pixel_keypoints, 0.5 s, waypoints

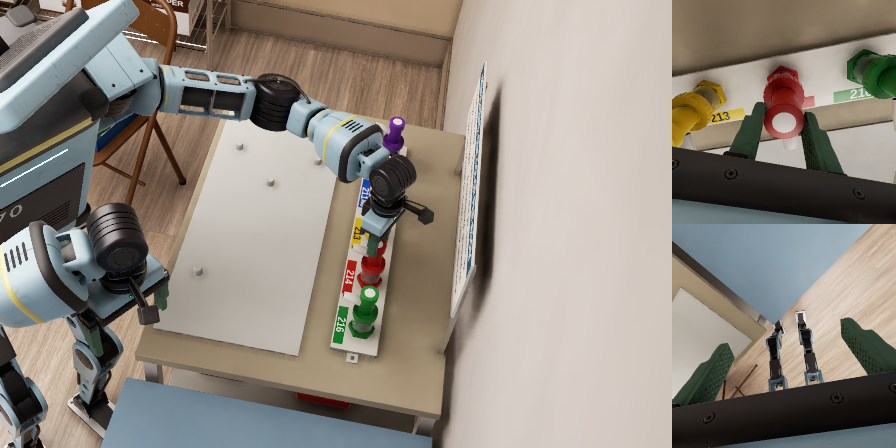R -313 151 1283, -11 64 76, -68 51 -53, 110. L 88 44 1806, -10 65 75, -54 60 -59, 37. Base. Camera 1534, 11 -64 -76

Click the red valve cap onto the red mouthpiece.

R288577501328611500259685500 L548477504535542505545523502 B500500500
